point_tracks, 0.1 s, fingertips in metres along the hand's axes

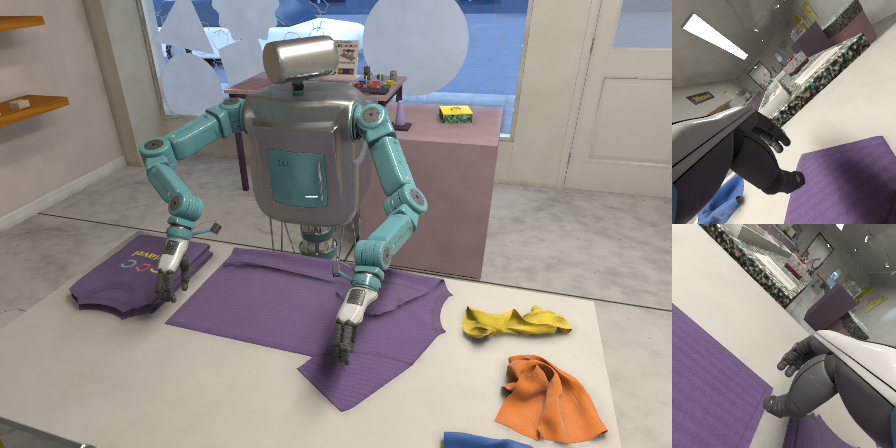R -409 176 1250, 2 91 40, -32 39 -86, 42, tips 15 18 124, 21 75 125, 4 75 125. L 22 274 1032, -8 98 17, 31 -14 94, 42, tips 15 -18 124, 21 -75 125, 4 -75 126. Base. Camera 1618, -4 -88 -48
0: (169.7, 249.5, 1.201)
1: (183.9, 285.0, 1.276)
2: (169.5, 297.1, 1.223)
3 thumb: (0.015, 0.018, 0.124)
4 index: (0.021, 0.075, 0.125)
5 middle: (0.004, 0.075, 0.125)
10: (349.6, 297.3, 1.012)
11: (349.3, 345.6, 1.061)
12: (340.7, 356.8, 1.003)
13 thumb: (0.015, -0.018, 0.124)
14 index: (0.021, -0.075, 0.125)
15 middle: (0.004, -0.075, 0.126)
base: (0.000, 0.000, 0.000)

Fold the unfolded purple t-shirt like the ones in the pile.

0: (170.0, 249.3, 1.201)
1: (184.1, 284.7, 1.277)
2: (169.7, 296.9, 1.223)
3 thumb: (0.015, 0.019, 0.124)
4 index: (0.021, 0.074, 0.125)
5 middle: (0.004, 0.074, 0.125)
10: (350.0, 297.0, 1.012)
11: (349.6, 345.3, 1.062)
12: (341.0, 356.4, 1.004)
15 middle: (0.004, -0.075, 0.125)
base: (0.046, 0.000, 0.002)
